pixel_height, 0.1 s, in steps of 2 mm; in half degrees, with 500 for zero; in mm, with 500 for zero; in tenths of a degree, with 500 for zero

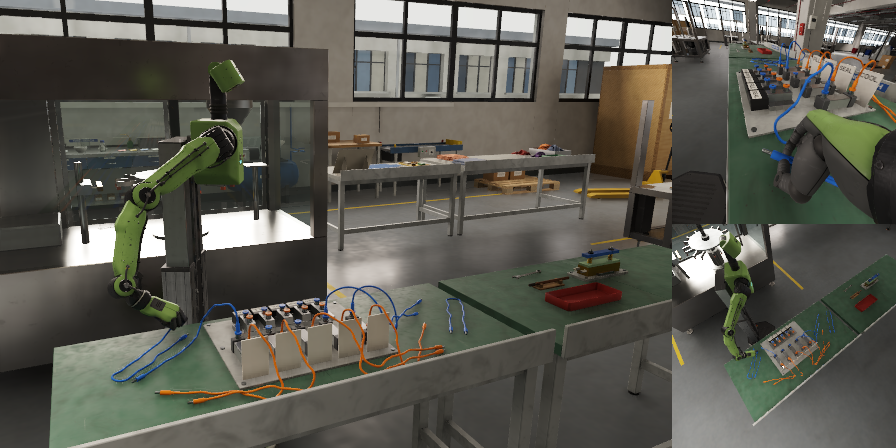R -507 741 1597, 12 89 45, 98 -3 -20, 0, tips 18 36 106, 19 56 107, 7 44 65, -10 41 57. Base. Camera 1629, 0 24 97, 100 -1 0

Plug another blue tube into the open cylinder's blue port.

R184317456503484489500t502512493i503487492m500500499r500500500 B500500500
